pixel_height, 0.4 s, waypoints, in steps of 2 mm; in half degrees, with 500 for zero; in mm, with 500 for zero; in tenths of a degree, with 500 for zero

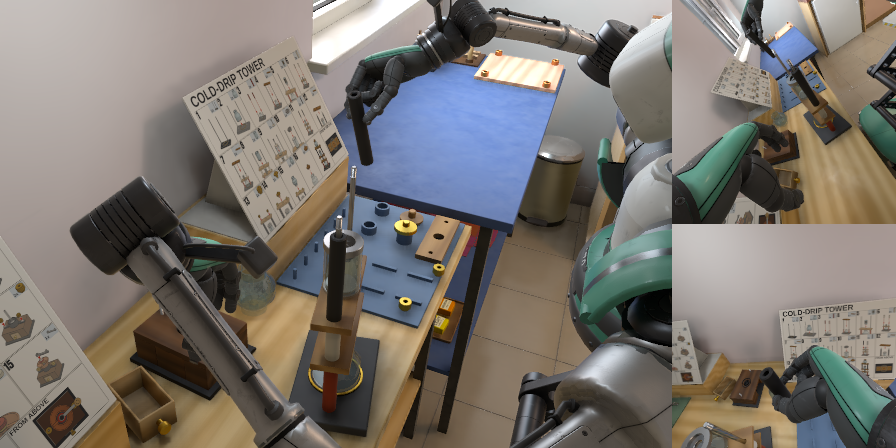R 57 382 898, -39 73 -56, -79 5 61, 6, tips 15 32 124, 16 63 125, 7 45 63, -10 43 56, -22 42 51. L -117 464 494, 0 100 0, -19 0 -98, 66, tips 15 -6 124, 24 -86 125, 6 -87 126, -10 -40 66, -21 -39 60. Base. Camera 1565, 2 55 83, 100 -4 0

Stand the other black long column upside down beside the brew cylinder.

R360094622474489521494t501511497i501490497m500500500r500500500l500500500 L209324550t500500500i500500500m500500500r500500499l500500500 B500500500
